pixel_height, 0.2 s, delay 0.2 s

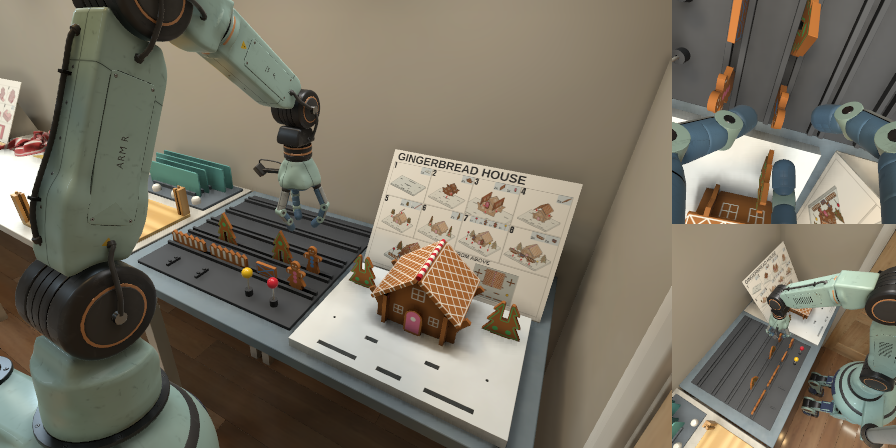R -75 418 767, 1 100 -1, 68 0 74, 43, tips 0 -29 147, 26 15 146, -26 15 146. Base. Camera 573, 0 49 87, 100 -1 0

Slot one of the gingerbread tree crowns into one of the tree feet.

R281222128501476501501t500499500i500500500m500500500 B500500500
